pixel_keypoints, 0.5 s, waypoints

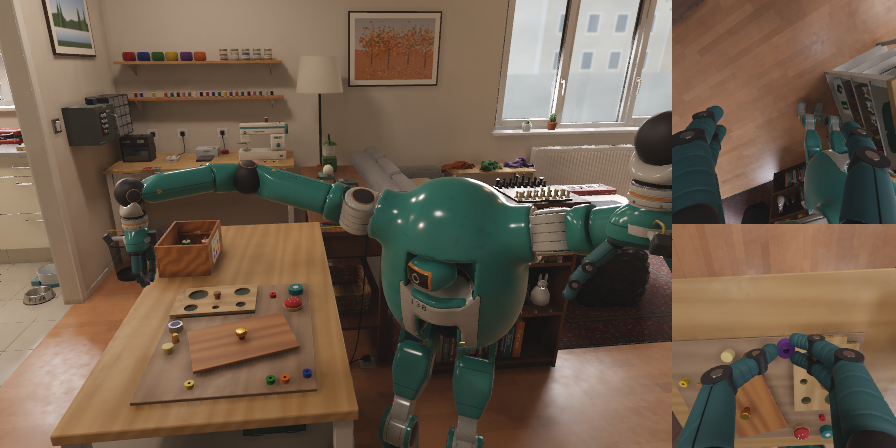R -496 144 1135, 0 93 36, -11 -36 93, 11, tips 0 -14 144, 12 14 145, -12 14 146. L 426 112 638, 1 94 34, -91 -14 40, 126, tips 0 75 145, 12 -74 147, -12 -74 147. Base. Camera 662, -1 -94 -34

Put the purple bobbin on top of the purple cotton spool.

R302511511309577516310572507t500505498i500497499m500494498 L808498500 B500500500
